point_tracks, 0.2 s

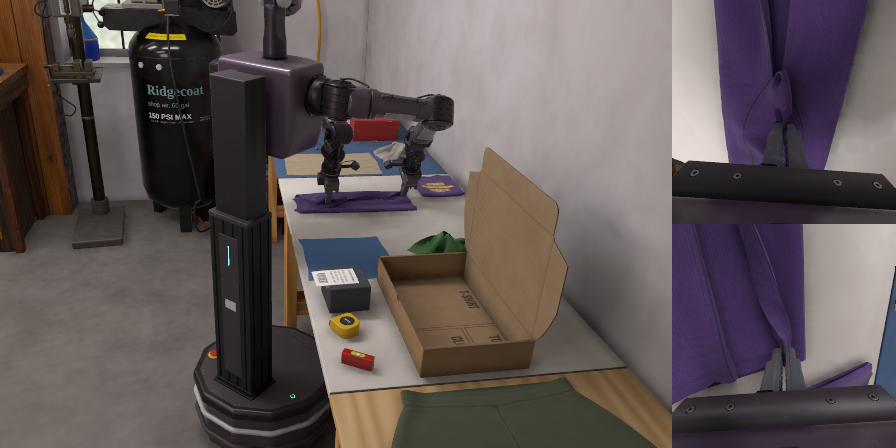R 257 -122 2299, -11 63 77, -14 -77 62, 4. L -29 -91 2181, -9 72 69, 15 69 -71, 4. Base. Camera 902, 4 -90 -43
0: (408.9, 168.9, 2.207)
1: (403.3, 193.4, 2.291)
2: (401.9, 188.7, 2.306)
10: (329.8, 172.0, 2.098)
11: (327.5, 200.0, 2.173)
12: (326.6, 195.7, 2.189)
base: (0.000, 0.000, 0.000)

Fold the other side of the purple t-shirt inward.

0: (409.0, 168.9, 2.207)
1: (403.6, 194.3, 2.289)
2: (401.7, 187.7, 2.309)
10: (329.6, 171.8, 2.098)
11: (327.6, 200.9, 2.169)
12: (326.2, 194.5, 2.193)
